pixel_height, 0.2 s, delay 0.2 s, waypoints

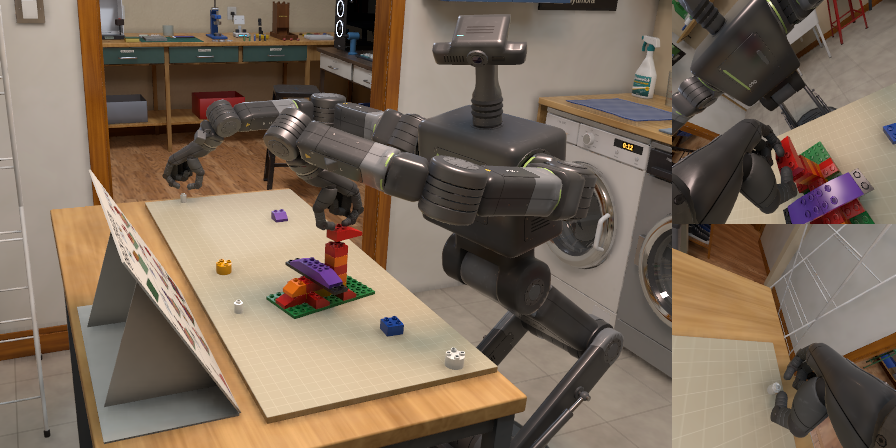R -368 598 1788, 0 100 0, -97 0 24, 9, tips 18 30 106, 18 64 108, 6 43 74, -10 40 66, -21 39 59. L 23 499 1289, 0 100 0, -80 0 -60, 8, tips 18 -31 107, 18 -62 108, 6 -44 65, -10 -42 58, -22 -41 53. Base. Camera 642, 1 35 94, 100 -4 0

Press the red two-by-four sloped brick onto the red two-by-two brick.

R183189043500500500499t500500500i500500500m500500499r500500499l500500500 L335233134500501500492t500497498i501504498m500500500r500502501l500500500 B500500500
